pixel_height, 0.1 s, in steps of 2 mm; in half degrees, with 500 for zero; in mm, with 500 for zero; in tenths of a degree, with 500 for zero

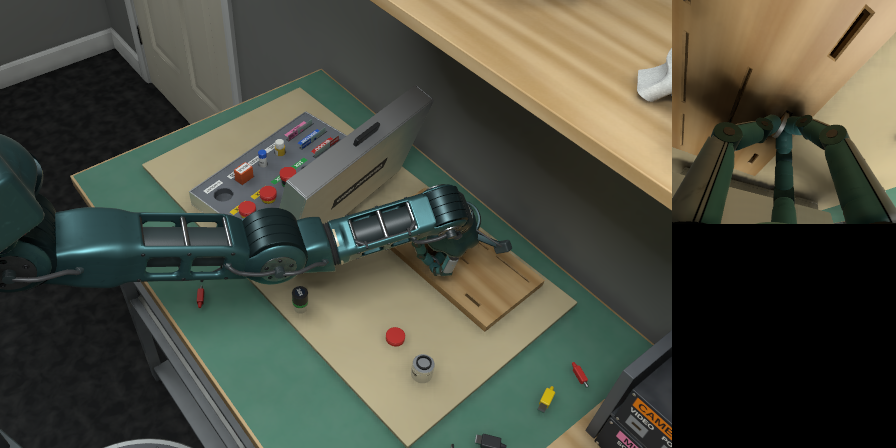R 195 996 801, -14 98 16, -77 0 -64, 3, tips 0 -13 153, 7 4 152, -7 4 151. Base. Camera 1900, 1 75 67, 100 -1 0

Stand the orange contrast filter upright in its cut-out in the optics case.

R434259454500500500497t500510495i489494493m507496496
